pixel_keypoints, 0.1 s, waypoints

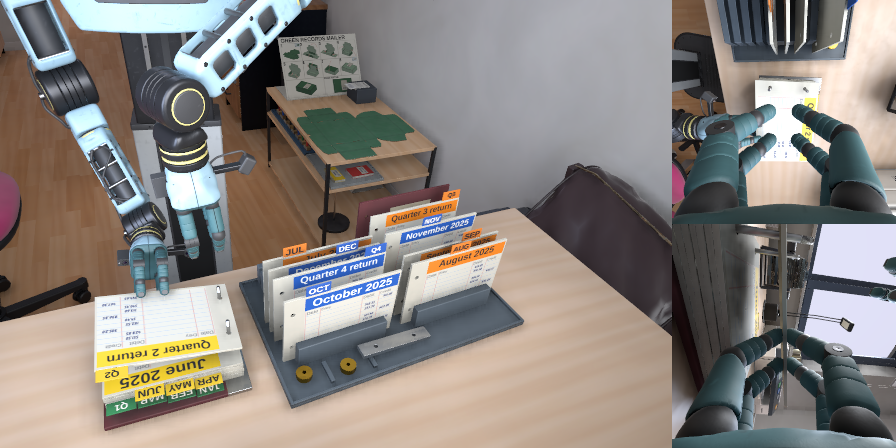R -310 118 828, 36 55 -76, 17 -84 -52, 0, tips 19 -6 130, 19 7 130, -19 7 131, -19 -6 130. L -197 24 727, 0 80 61, 39 56 -73, 15, tips 19 16 131, 19 -16 131, -19 -16 131, -19 16 131. Base. Camera 1438, 6 -81 -59

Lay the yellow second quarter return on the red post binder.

R315545507319616510319603509t500525484i500463471m500466475r500535474 L393406538408518535403496538t500500500i500500500m500499500r500499500 B500499500
